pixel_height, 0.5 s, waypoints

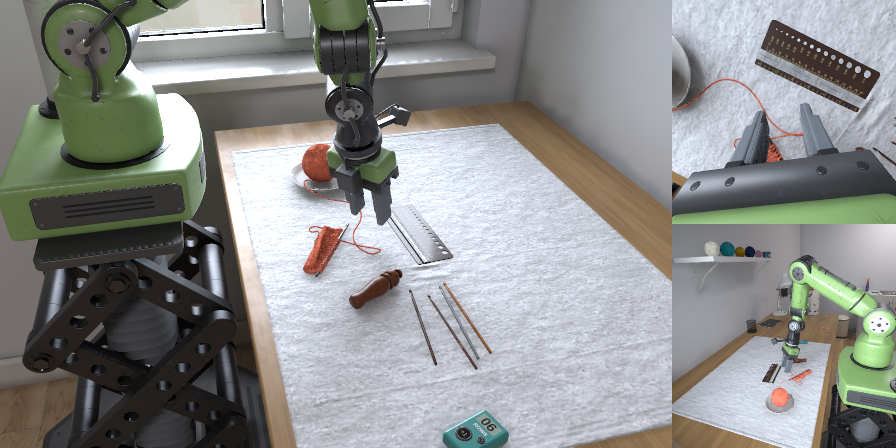R 57 530 831, 17 96 22, 80 -1 -60, 40. Camera 584, 0 56 83, 100 0 0

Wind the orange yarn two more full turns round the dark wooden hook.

R365203057501489500500
